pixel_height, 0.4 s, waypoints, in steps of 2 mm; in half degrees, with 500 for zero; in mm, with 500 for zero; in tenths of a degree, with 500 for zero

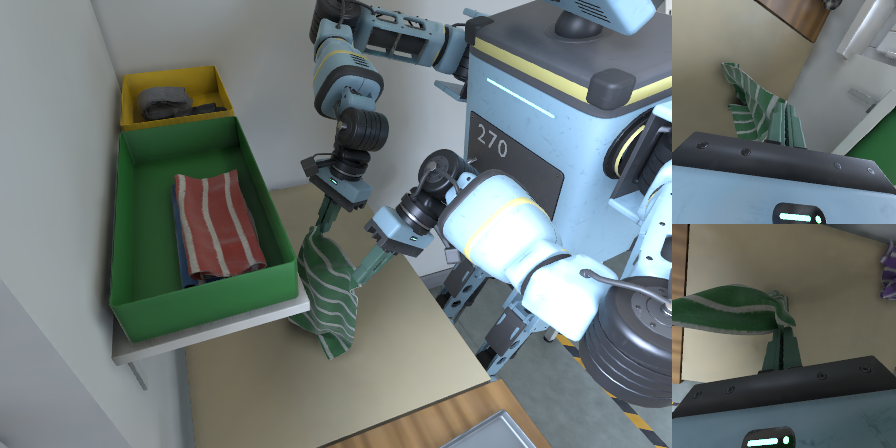R -17 526 615, -32 94 -12, -69 -15 71, 2. L 51 499 456, -59 77 -23, -64 -62 -44, 2. Base. Camera 1553, 1 65 76, 100 -1 0

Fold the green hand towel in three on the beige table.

R337239502499499503498 L379292515500500499498 B500499500
